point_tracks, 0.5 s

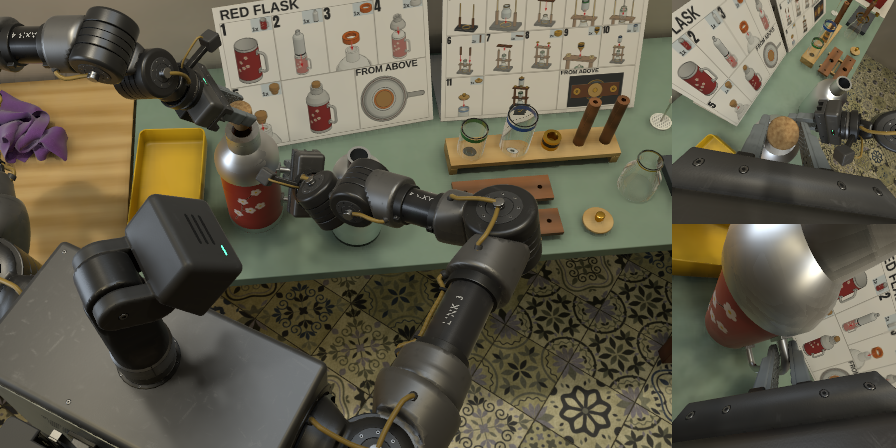R -84 -98 1441, -33 -29 90, 10 -96 -27, 14. L -157 -190 1306, 57 13 81, 49 74 -46, 39. Base. Camera 1320, 0 -52 -85
0: (308.9, 185.9, 1.333)
1: (288.3, 178.8, 1.446)
2: (289.9, 160.4, 1.436)
10: (188.1, 89.3, 1.209)
11: (248.1, 120.5, 1.293)
12: (232.4, 96.6, 1.320)
base: (0.000, 0.000, 0.000)

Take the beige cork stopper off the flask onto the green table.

0: (309.0, 185.7, 1.332)
1: (289.1, 175.0, 1.443)
2: (289.9, 164.1, 1.437)
10: (174.3, 85.0, 1.201)
11: (234.0, 116.3, 1.286)
12: (222.2, 95.7, 1.309)
